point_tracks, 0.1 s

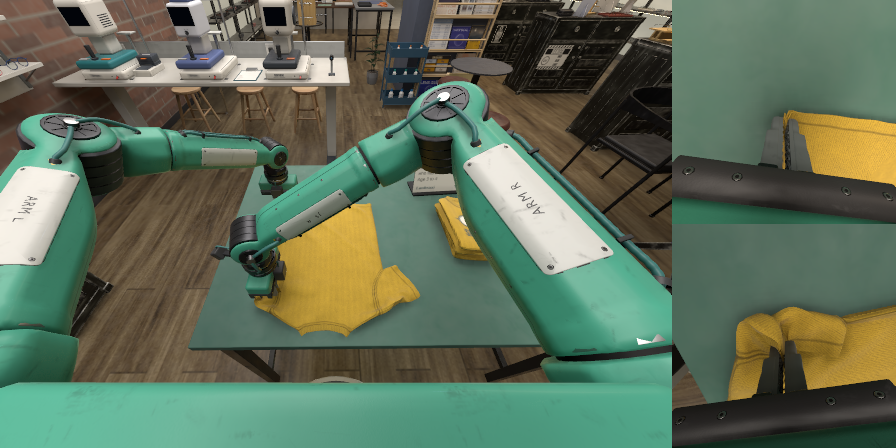R -158 166 587, 0 66 75, 0 -75 66, 3. L -178 -60 799, 0 65 76, 100 0 0, 4. Base. Head 0 49. Camera 576, 0 -66 -75
0: (260.9, 263.6, 0.497)
1: (271.5, 293.0, 0.579)
2: (273.2, 284.3, 0.595)
10: (276.7, 177.6, 0.708)
11: (286.9, 205.4, 0.799)
12: (279.9, 205.5, 0.799)
base: (0.000, 0.000, 0.000)
head: (0.001, 0.848)

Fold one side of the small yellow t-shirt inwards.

0: (260.9, 263.6, 0.497)
1: (271.6, 292.8, 0.580)
2: (273.2, 284.5, 0.595)
10: (276.8, 178.4, 0.711)
11: (287.0, 206.1, 0.802)
12: (279.6, 206.1, 0.802)
